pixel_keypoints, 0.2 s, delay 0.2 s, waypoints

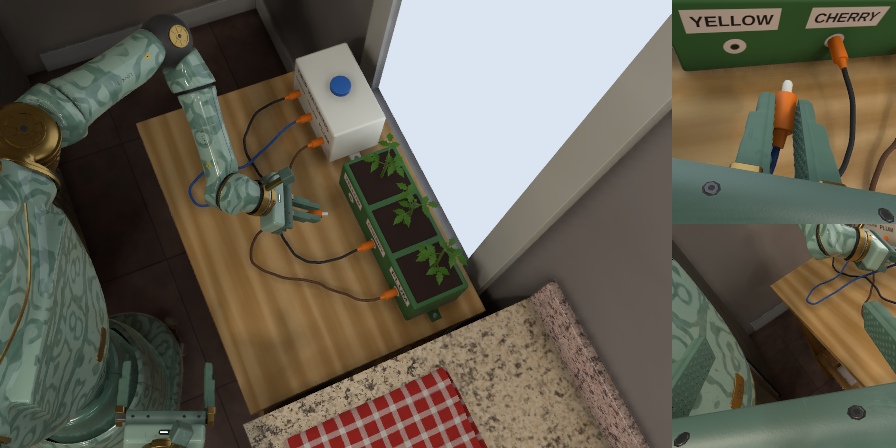R -256 225 1088, -10 -78 62, 97 7 24, 110. L -47 -23 1472, 74 19 64, 7 93 -35, 15. Base. Camera 1460, 9 -36 -93

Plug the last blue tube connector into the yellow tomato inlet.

R328832500 L442464519487478524485465520 B500500500
